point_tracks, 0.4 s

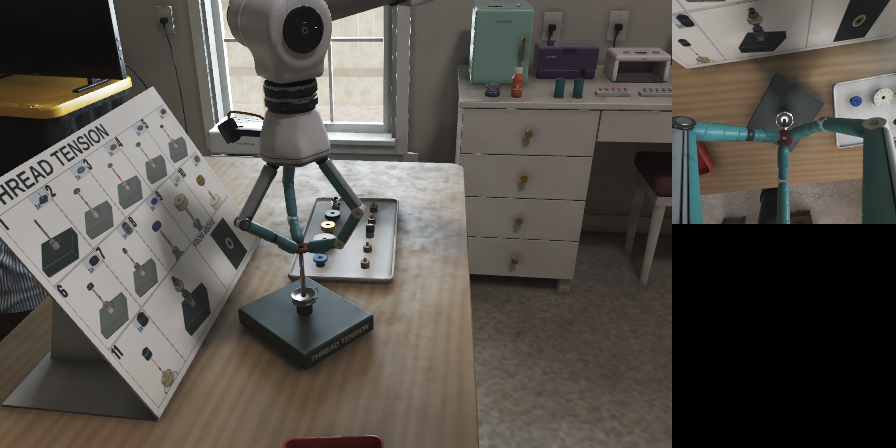R -43 50 783, 3 89 45, 73 -32 60, 15, tips 0 -12 166, 13 7 168, -14 7 167. Base. Camera 494, -3 -89 -45
0: (295.2, 174.5, 0.729)
1: (290.0, 267.7, 0.772)
2: (311.4, 257.6, 0.793)
3: (0.000, -0.012, 0.166)
4: (0.013, 0.007, 0.168)
5: (-0.014, 0.007, 0.167)
base: (0.000, 0.000, 0.000)

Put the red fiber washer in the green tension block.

0: (295.1, 179.5, 0.733)
1: (294.5, 269.8, 0.780)
2: (306.9, 263.9, 0.792)
3: (0.000, -0.004, 0.162)
4: (0.001, 0.000, 0.161)
5: (-0.002, 0.001, 0.161)
